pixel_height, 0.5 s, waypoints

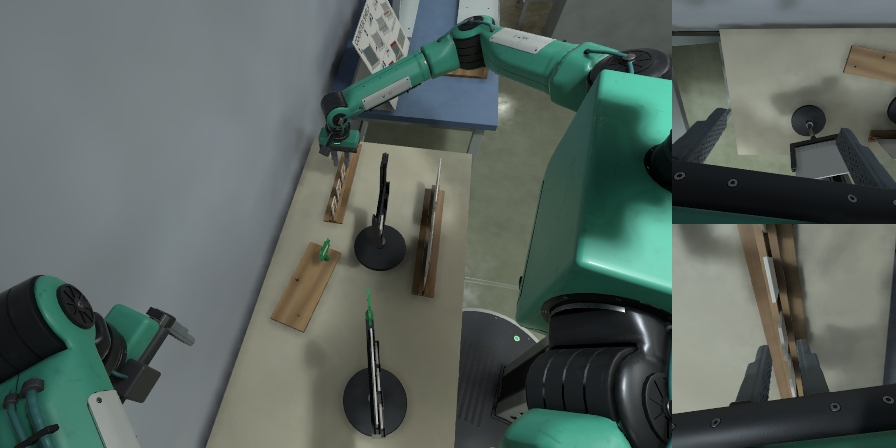R -54 901 794, 1 100 0, -98 1 22, 26. L -259 480 84, 0 100 0, 40 0 92, 110. Base. Camera 996, -7 84 53, 100 8 0

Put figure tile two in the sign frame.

R341168066500500501496 L154383516 B500500500
